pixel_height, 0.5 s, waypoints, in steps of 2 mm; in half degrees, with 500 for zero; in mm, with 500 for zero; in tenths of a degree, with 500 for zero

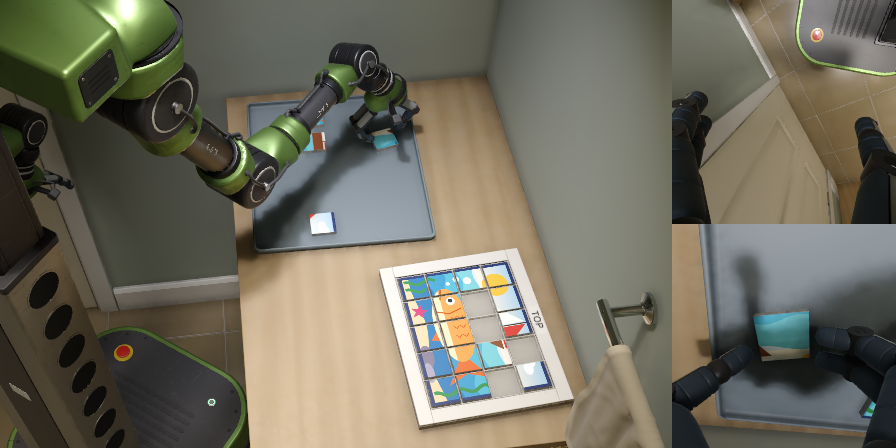R 95 1422 1345, 0 100 0, -94 0 -34, 51, tips 0 -34 131, 12 33 132, -12 33 133. L -616 1489 1191, 9 98 19, -45 21 -87, 126, tips 0 75 145, 12 -74 147, -12 -74 147. Base. Camera 2253, 0 79 61, 100 0 0

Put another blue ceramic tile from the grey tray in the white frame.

R382138406500500500499t500500500i500500500m500500500 L044209382 B500500500
